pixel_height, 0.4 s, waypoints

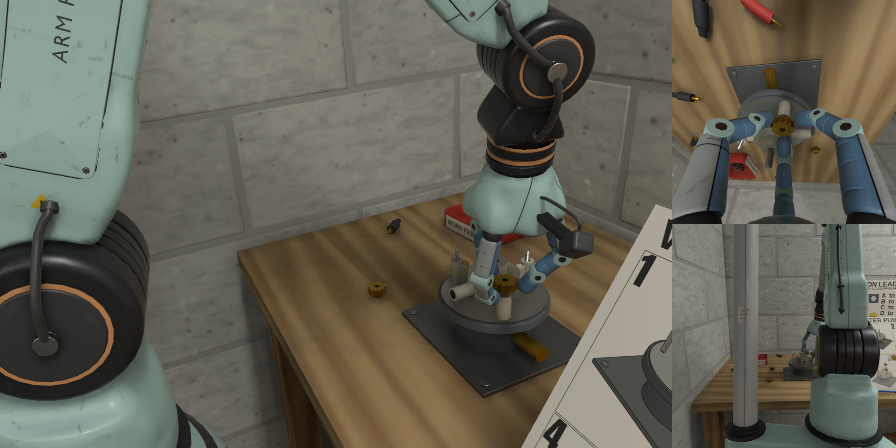R 156 313 490, 1 98 19, -98 -4 22, 31, tips 0 -23 146, 21 12 146, -21 12 146. Base. Camera 421, -4 42 91, 100 9 0

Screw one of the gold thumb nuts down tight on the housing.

R503279108500527505490t500501500i495497500m507497500 B500500500
